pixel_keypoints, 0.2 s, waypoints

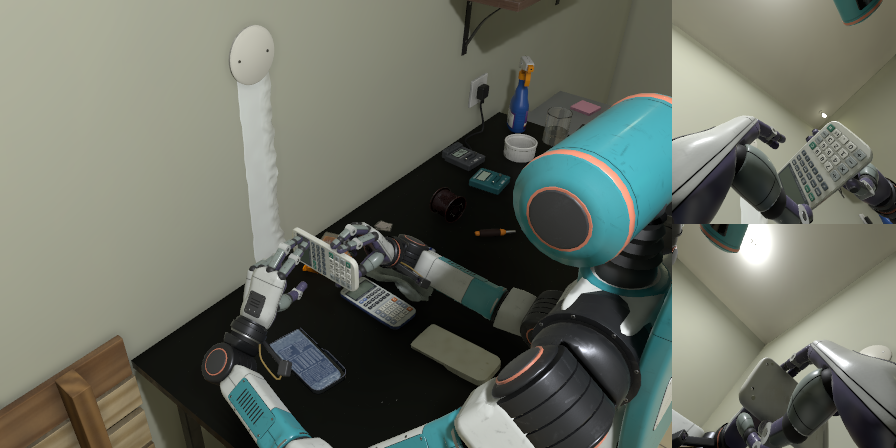R 9 72 1207, -76 43 -49, -5 -79 -61, 70, tips 15 4 123, 23 89 123, 6 89 123, -8 28 65, -17 31 56. L -64 75 1198, 54 -47 70, -2 82 57, 88, tips 15 4 122, 24 -99 121, 6 -99 123, -8 -32 78, -18 -32 70. Camera 959, -1 -81 -59

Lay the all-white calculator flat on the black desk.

R550516501503578493503531502t502536494i499483501m499482497r500500499l500500500 L424613504467592503465521499t500500500i500499500m500500500r500500499l500500500
